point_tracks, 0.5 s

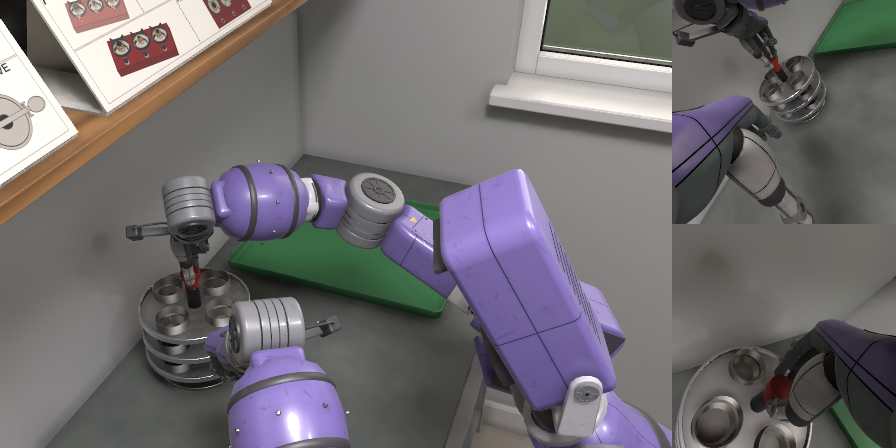R -246 80 1209, 0 83 56, -22 -55 81, 26, tips 16 27 124, 24 68 125, 6 67 125, -10 43 55. L -118 220 964, 0 82 57, 54 48 -69, 65, tips 15 8 124, 15 -100 126, 6 -44 74, -10 -40 66. Base. Camera 952, 0 -82 -57
0: (180.0, 210.6, 1.142)
1: (189.5, 278.7, 1.191)
2: (188.0, 262.2, 1.228)
3: (0.016, 0.027, 0.124)
4: (0.024, 0.068, 0.125)
5: (0.006, 0.067, 0.125)
6: (-0.010, 0.043, 0.055)
10: (240.1, 320.2, 0.895)
11: (261.8, 407.9, 0.934)
12: (232.9, 367.4, 0.993)
13: (0.015, 0.008, 0.124)
14: (0.015, -0.100, 0.126)
15: (0.006, -0.044, 0.074)
16: (-0.010, -0.040, 0.066)
base: (0.000, 0.000, 0.000)

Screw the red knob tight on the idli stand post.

0: (181.0, 210.4, 1.143)
1: (192.9, 279.3, 1.190)
2: (186.9, 260.7, 1.232)
3: (0.016, 0.022, 0.124)
4: (0.024, 0.072, 0.126)
5: (0.007, 0.072, 0.125)
6: (-0.010, 0.043, 0.056)
10: (240.5, 319.9, 0.896)
11: (262.2, 407.6, 0.934)
12: (233.3, 367.1, 0.994)
13: (0.015, 0.009, 0.124)
14: (0.015, -0.102, 0.126)
